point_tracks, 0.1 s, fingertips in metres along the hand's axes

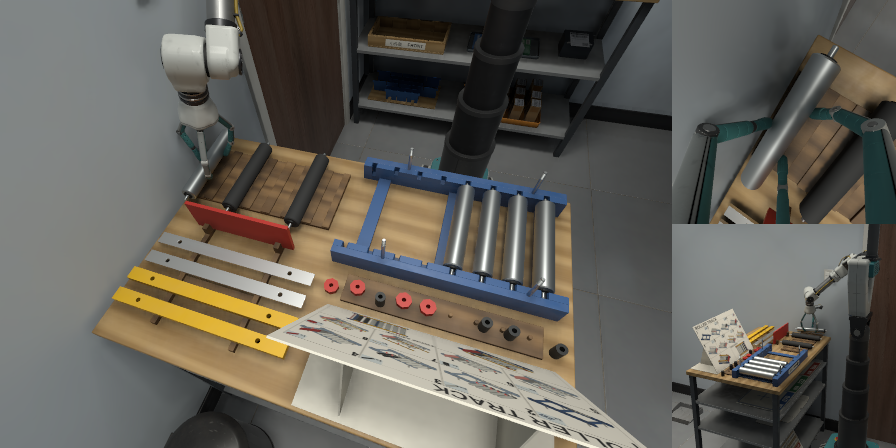R -323 -162 908, -14 51 85, 94 35 -5, 64, tips 0 -24 200, 41 21 199, -40 20 200. Base. Camera 683, -7 -57 -82
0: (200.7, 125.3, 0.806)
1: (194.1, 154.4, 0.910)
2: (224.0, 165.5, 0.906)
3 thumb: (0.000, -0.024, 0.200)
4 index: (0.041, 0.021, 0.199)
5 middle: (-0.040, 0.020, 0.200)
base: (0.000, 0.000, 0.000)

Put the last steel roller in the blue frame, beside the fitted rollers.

0: (213.0, 118.5, 0.772)
1: (206.3, 150.4, 0.876)
2: (236.0, 160.9, 0.871)
3 thumb: (0.000, -0.005, 0.194)
4 index: (0.044, 0.029, 0.199)
5 middle: (-0.046, 0.029, 0.199)
